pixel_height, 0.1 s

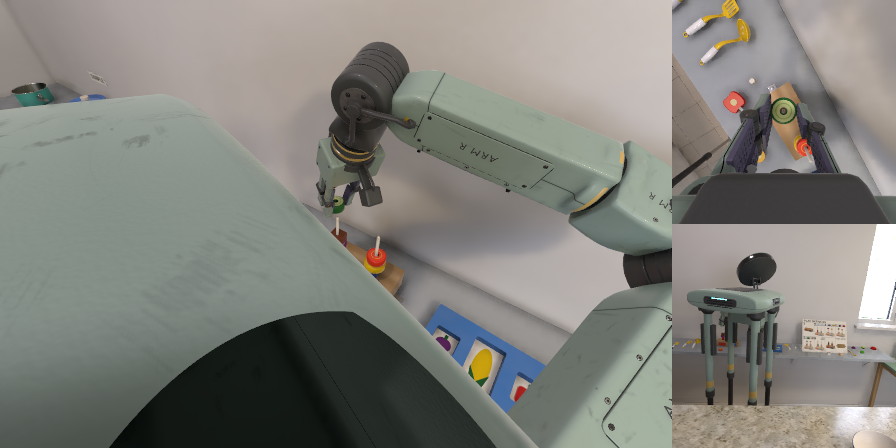R 2 354 421, -15 93 33, 91 0 41, 32. Base. Camera 551, 0 70 71, 100 0 0

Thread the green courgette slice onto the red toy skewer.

R338203192499500500468
